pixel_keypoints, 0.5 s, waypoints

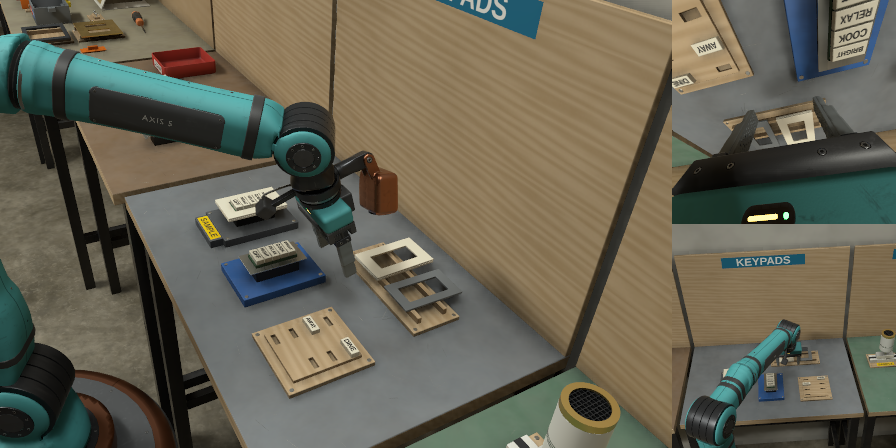R 0 48 993, 19 74 64, -47 -51 72, 78. Camera 670, 4 -83 -55

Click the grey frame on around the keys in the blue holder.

R561496489598596493564545494
